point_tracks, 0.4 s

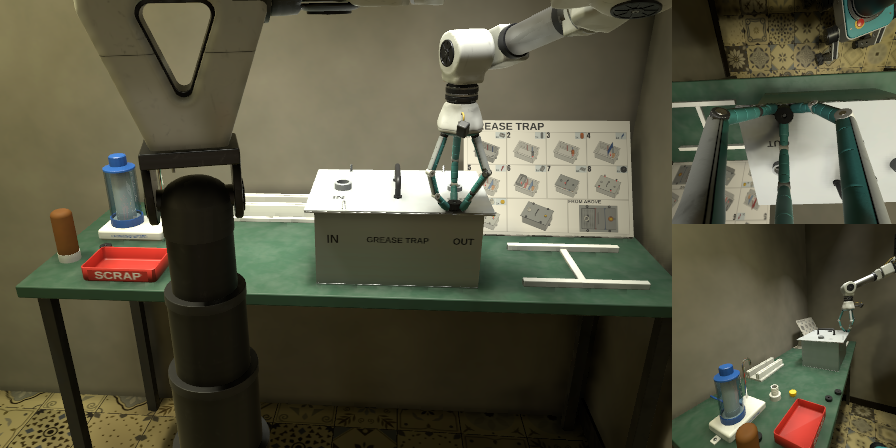R 235 -41 1152, 2 92 39, -79 -22 57, 22, tips 0 -17 199, 15 9 199, -15 9 199. Base. Camera 610, -1 -92 -39
0: (457.4, 143.7, 1.105)
1: (463.3, 204.7, 1.140)
2: (444.1, 200.4, 1.164)
3: (0.000, -0.017, 0.199)
4: (0.015, 0.009, 0.199)
5: (-0.015, 0.009, 0.199)
base: (0.000, 0.000, 0.000)

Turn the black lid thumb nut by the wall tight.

0: (457.6, 143.8, 1.105)
1: (462.0, 206.0, 1.135)
2: (445.1, 199.5, 1.169)
3: (0.000, -0.020, 0.199)
4: (0.017, 0.009, 0.199)
5: (-0.016, 0.009, 0.199)
